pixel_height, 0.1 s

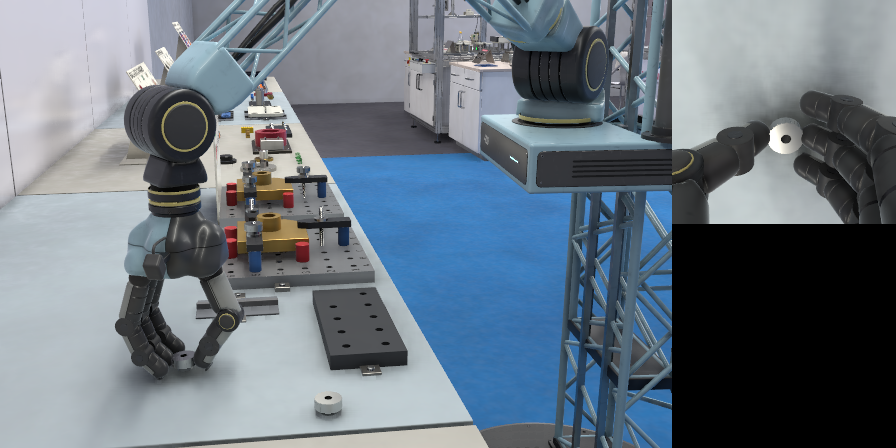R -189 398 871, 0 100 -1, -99 0 13, 25, tips 0 -24 175, 30 21 177, 0 24 178, -30 20 177. Base. Camera 427, 0 27 96, 100 1 0

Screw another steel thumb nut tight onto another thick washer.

R187323060500494500485t500504499i500498500m500493498r500498500
